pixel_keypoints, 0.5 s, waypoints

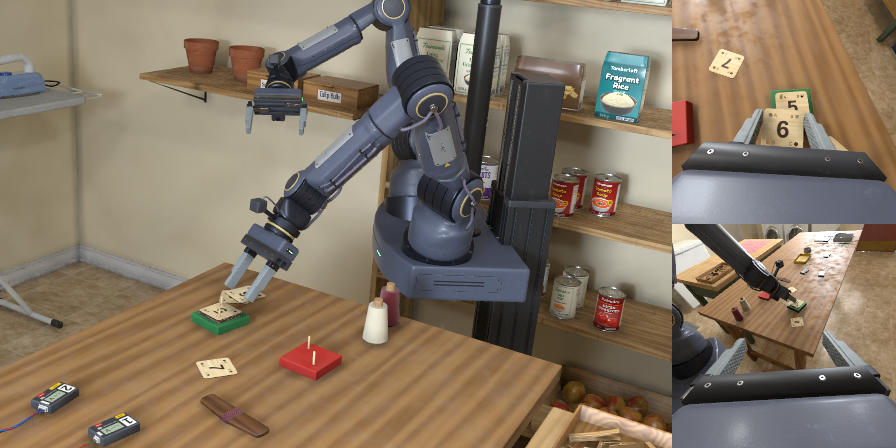R -140 -220 1944, -3 73 -68, -100 -3 1, 110. L -181 123 1618, -55 82 -13, -62 -30 73, 60. Camera 738, 7 -94 -33

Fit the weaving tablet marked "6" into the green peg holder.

R442307500467357500410355500 L415521498370591489396610496
